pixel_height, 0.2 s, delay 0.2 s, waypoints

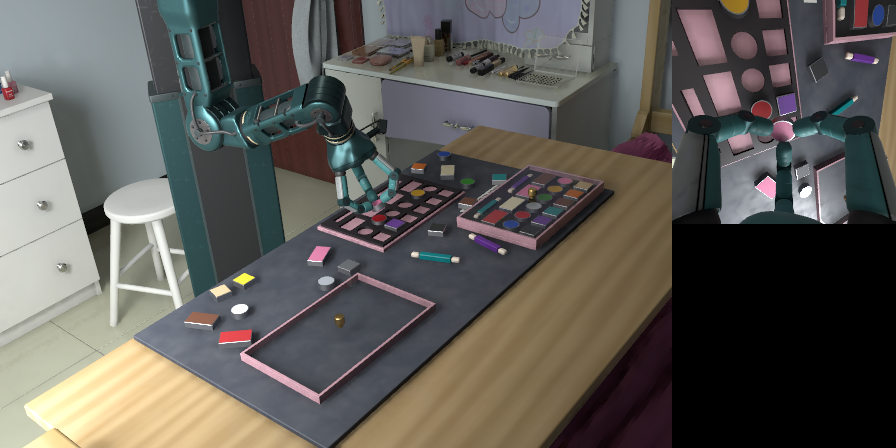R 13 661 1286, 37 92 -16, 14 -23 -96, 24, tips 0 -22 136, 17 10 136, -16 10 136. Base. Camera 730, -5 47 88, 100 10 0

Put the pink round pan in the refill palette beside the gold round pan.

R410185059522518537486t500504497i493496496m506496496 B500500500
